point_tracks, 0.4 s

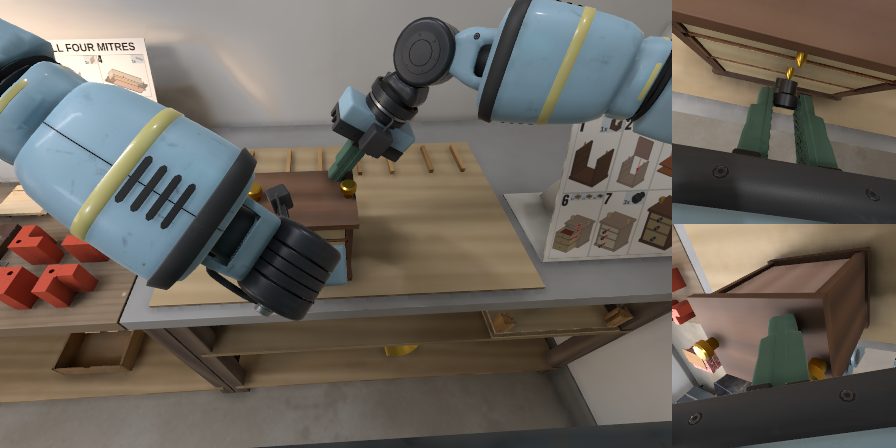R 1 -85 499, -53 56 64, 85 30 44, 0. L -47 67 481, -3 14 99, 100 -5 4, 19. Base. Head -3 50. Camera 518, 0 -64 -77
0: (382.4, 112.0, 0.422)
1: (330.6, 168.3, 0.494)
2: (341.1, 172.9, 0.503)
10: (298.0, 266.1, 0.362)
11: (317.1, 265.5, 0.481)
12: (292.3, 266.9, 0.480)
base: (0.000, 0.000, 0.000)
head: (-0.052, 0.874)

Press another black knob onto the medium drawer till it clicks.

0: (382.0, 119.2, 0.430)
1: (331.3, 173.5, 0.502)
2: (341.6, 178.0, 0.511)
10: (298.2, 259.1, 0.367)
11: (315.0, 260.3, 0.487)
12: (294.2, 261.5, 0.485)
head: (-0.054, 0.874)
